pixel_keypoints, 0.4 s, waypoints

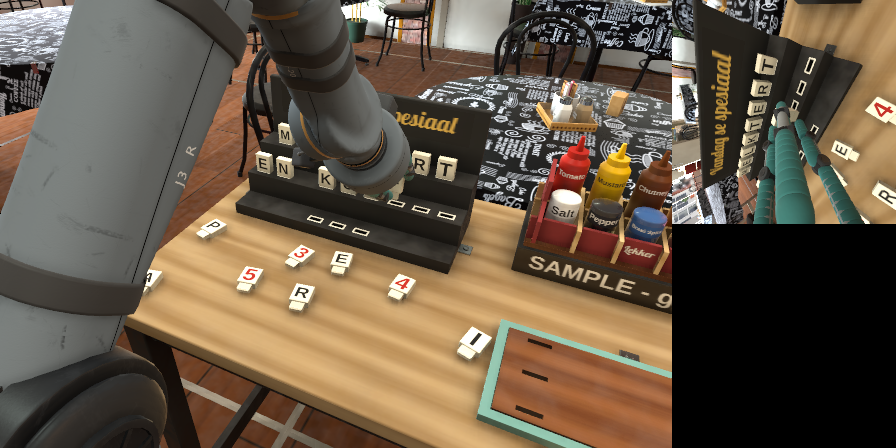R 88 -71 746, 30 11 95, 64 71 -28, 35. Base. Camera 511, 1 -81 -58

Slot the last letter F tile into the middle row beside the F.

R539431543549417530568447539 B500500500
